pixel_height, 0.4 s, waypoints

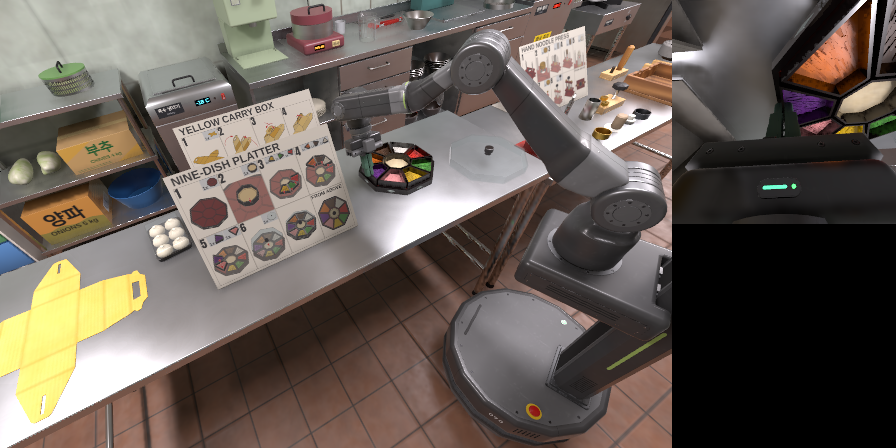R 66 627 829, 17 94 -30, 87 0 49, 2. Base. Camera 670, -5 72 69, 100 7 0

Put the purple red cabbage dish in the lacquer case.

R368172041501500501518 B500500500
